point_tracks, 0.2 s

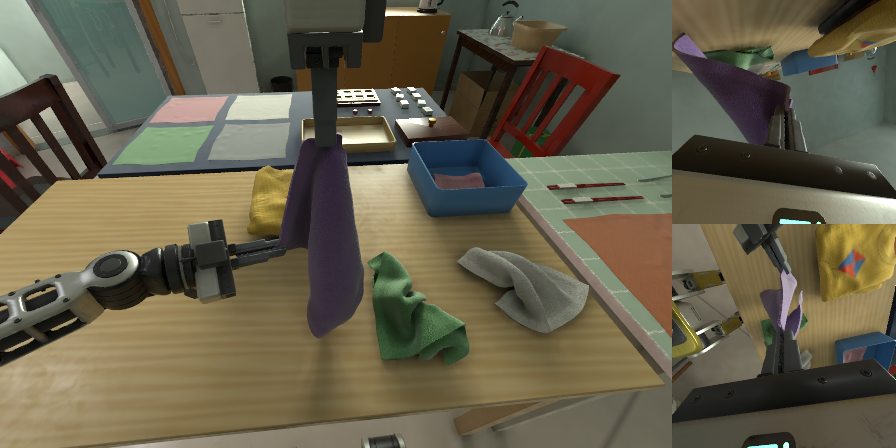R -11 -94 269, 0 67 74, -8 -74 67, 4. L -96 39 438, 90 -16 40, -29 -91 28, 3. Base. Head -6 46. Camera 1234, 0 -70 -72
0: (319.2, -38.0, 0.180)
1: (324.9, 135.2, 0.261)
2: (323.7, 123.3, 0.277)
10: (194.0, 263.8, 0.390)
11: (274.3, 240.7, 0.441)
12: (277.6, 253.9, 0.435)
base: (0.000, 0.000, 0.000)
head: (-0.101, 0.798)

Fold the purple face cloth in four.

0: (319.2, -38.2, 0.180)
1: (324.8, 134.2, 0.262)
2: (323.7, 124.1, 0.275)
10: (194.1, 263.8, 0.389)
11: (274.6, 241.5, 0.441)
12: (277.4, 253.0, 0.435)
